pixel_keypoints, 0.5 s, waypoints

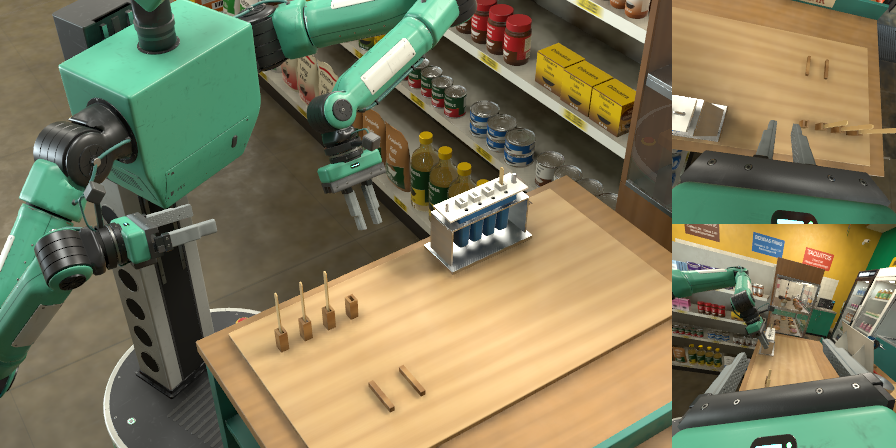R -219 -7 1485, 88 -29 37, 44 21 -88, 110. L 60 -6 1747, 33 93 16, -86 36 -35, 22. Base. Camera 1316, -5 -76 -64

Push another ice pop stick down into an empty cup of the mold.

R286525500348480500373505500 L457444477469544477491529478 B500500500
